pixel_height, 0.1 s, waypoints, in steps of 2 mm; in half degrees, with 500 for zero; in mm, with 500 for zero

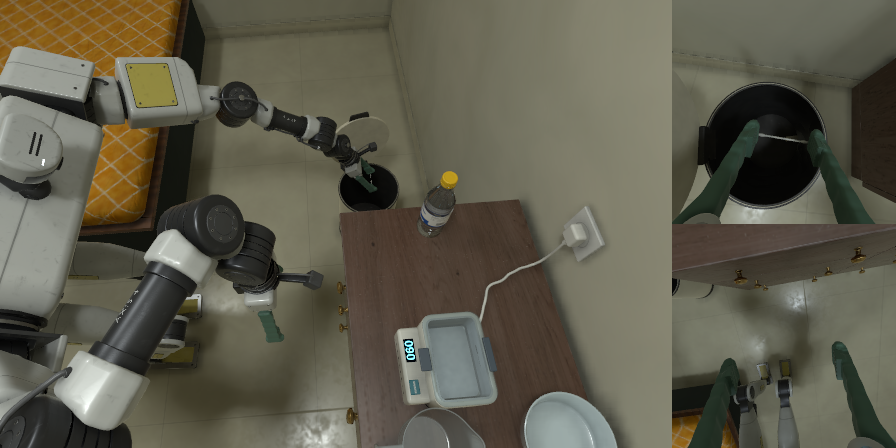R -138 759 217, 0 100 0, 8 0 -100, 124. L 108 1225 823, 51 86 4, 6 1 -100, 67. Camera 1671, -2 89 46, 100 2 0

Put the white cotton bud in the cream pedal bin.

R274301456500500500500 L367179204502488492496
